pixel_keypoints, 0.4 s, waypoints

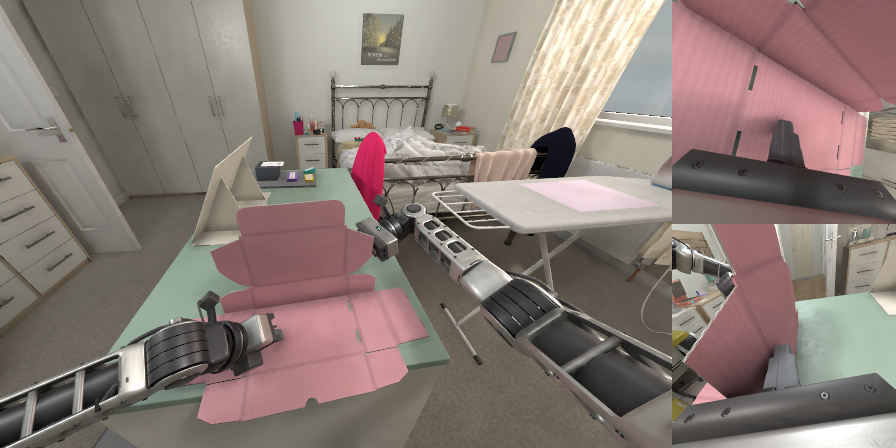R 12 74 522, -88 42 -20, -40 -49 77, 0. L -124 231 463, 35 33 88, 84 -52 -13, 0. Base. Head -8 32. Camera 459, 0 -85 -53

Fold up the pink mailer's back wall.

R544529506509578488503570485 L397680508445667504435675505 B500500500
